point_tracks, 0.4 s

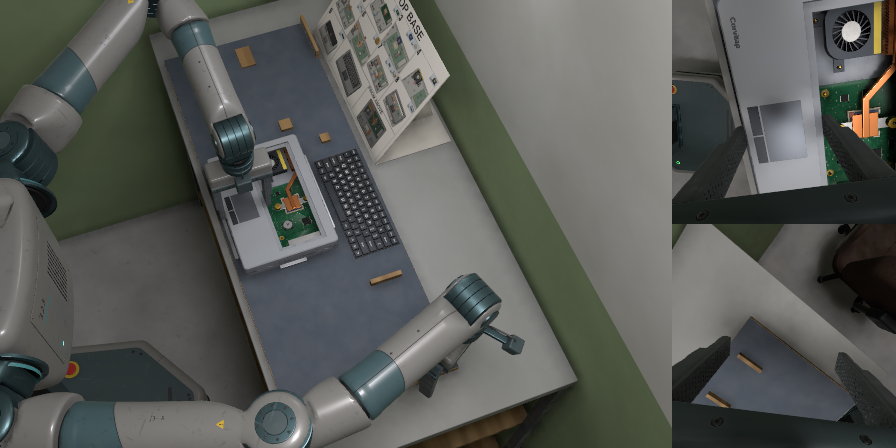R 200 241 1511, -1 48 88, -63 68 -37, 128. L -198 -40 1851, -1 48 88, 94 -30 18, 91. Base. Camera 2510, 1 -48 -88
0: (457.8, 335.0, 1.405)
1: (472.6, 329.2, 1.538)
2: (423.6, 391.2, 1.483)
10: (238.6, 174.8, 1.746)
11: (267.8, 197.0, 1.861)
12: (218.8, 212.0, 1.842)
base: (0.000, 0.000, 0.000)

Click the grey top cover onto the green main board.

0: (458.0, 335.2, 1.405)
1: (472.7, 329.3, 1.538)
2: (423.7, 391.3, 1.483)
10: (238.8, 175.9, 1.749)
11: (271.3, 196.9, 1.865)
12: (215.7, 214.0, 1.843)
